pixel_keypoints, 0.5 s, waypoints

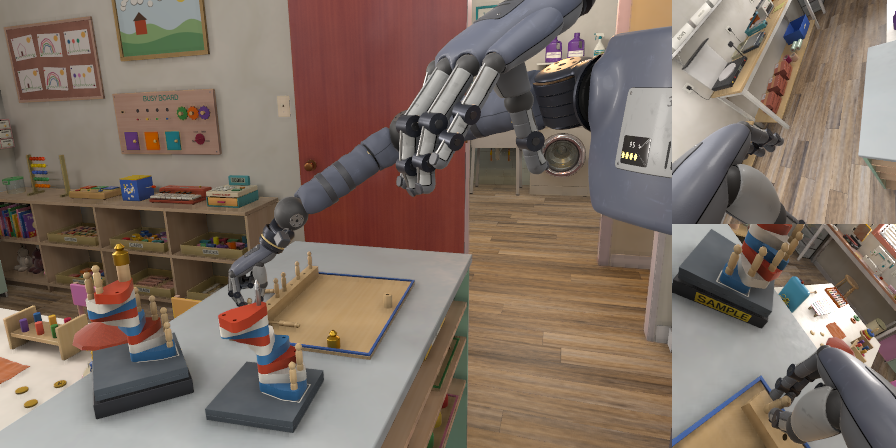R -187 177 1171, 6 96 26, -100 7 -5, 7, tips 15 35 125, 24 57 126, 6 57 126, -10 40 66, -22 39 60. L 113 -46 429, 5 96 26, 95 -13 30, 96, tips 15 12 123, 21 -106 124, 4 -106 125, -13 -107 122, -28 -104 102. Base. Camera 541, -5 -96 -26

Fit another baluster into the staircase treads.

R409537499418614499409615499t501514495i499491497m499493497r500500497l501500497 L640177500
